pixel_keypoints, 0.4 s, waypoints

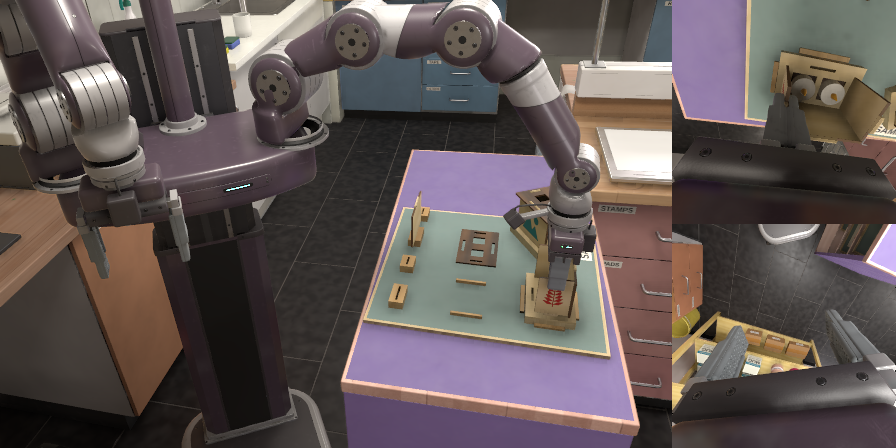R -255 44 768, 6 83 55, 96 -20 20, 94. L 389 100 1018, 7 84 54, 28 -54 79, 3. Base. Camera 773, -7 -84 -55

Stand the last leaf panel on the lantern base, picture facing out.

R283430500 L725518513715594511715603515 B500500499
